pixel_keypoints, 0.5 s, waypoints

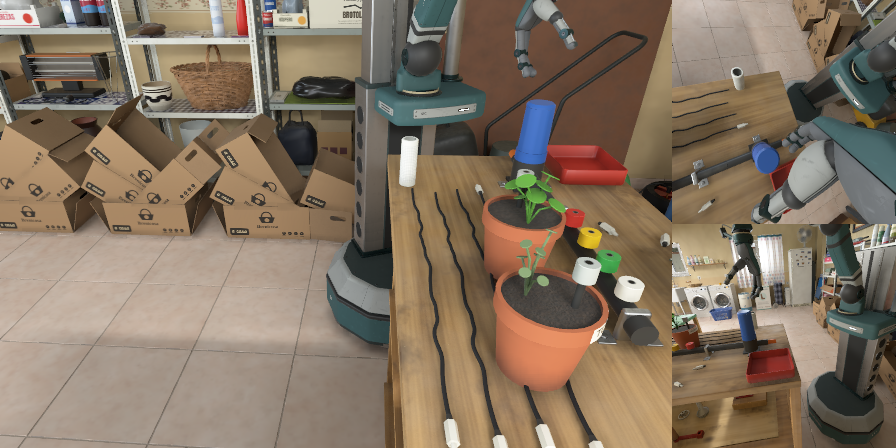R 386 -305 828, 26 96 -8, -33 17 93, 87, tips 15 -4 125, 21 97 125, 4 98 125. Base. Camera 1249, -1 -87 -50

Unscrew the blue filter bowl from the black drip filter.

R682229546720299554683331539t500508500i500493500m500495500 B500500500
